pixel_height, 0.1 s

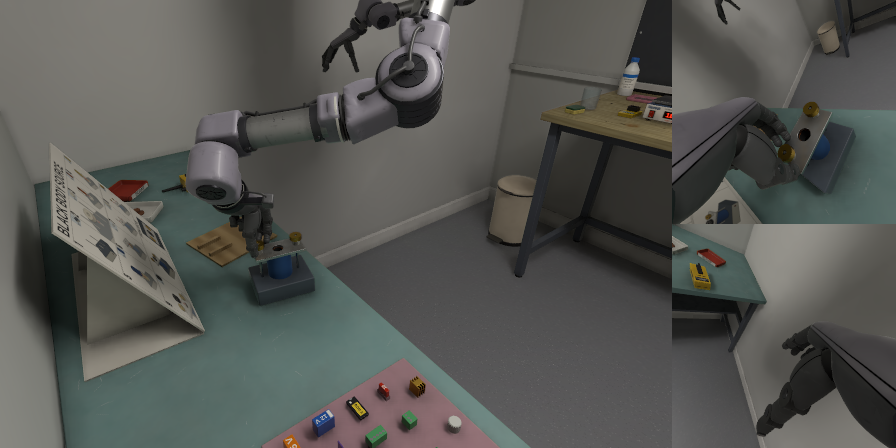R 12 270 1564, 0 100 0, -97 0 25, 96, tips 15 -12 123, 26 105 124, 5 106 125, -16 106 122, -40 102 103. L -163 443 679, 0 100 -1, -16 -1 -99, 36, tips 15 -22 124, 23 -72 125, 5 -72 125, -11 -40 66, -27 -38 59. Base. Camera 564, -1 51 86, 100 2 0

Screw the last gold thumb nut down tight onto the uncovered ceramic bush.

R340068293500500500500 L257242121500449500501t500501500i500499500m500499500r500500500l500500500 B500500500
